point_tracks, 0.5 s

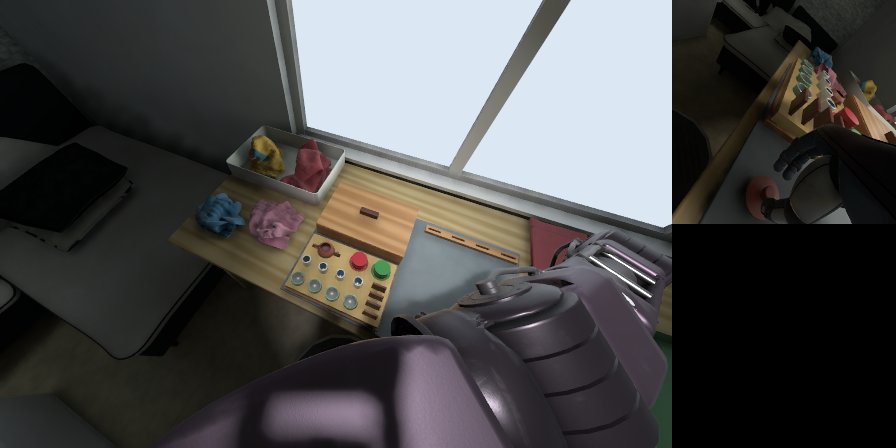R 229 318 649, 0 54 84, -82 -47 31, 27, tips 13 20 105, 20 59 105, 5 59 105, -9 34 55, -18 33 50. Base. Head -21 57. Camera 1509, 0 -54 -84
0: (428.4, 326.5, 0.548)
1: (421.7, 337.9, 0.642)
2: (406.6, 327.8, 0.656)
3: (0.013, 0.020, 0.105)
4: (0.020, 0.059, 0.105)
5: (0.005, 0.059, 0.105)
6: (-0.009, 0.034, 0.055)
7: (-0.018, 0.033, 0.050)
base: (0.000, 0.000, 0.000)
head: (-0.359, 1.001)

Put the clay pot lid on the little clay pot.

0: (427.8, 326.0, 0.555)
1: (421.2, 337.3, 0.649)
2: (406.3, 327.3, 0.664)
3: (0.013, 0.020, 0.104)
4: (0.020, 0.060, 0.105)
5: (0.005, 0.058, 0.105)
head: (-0.357, 1.001)
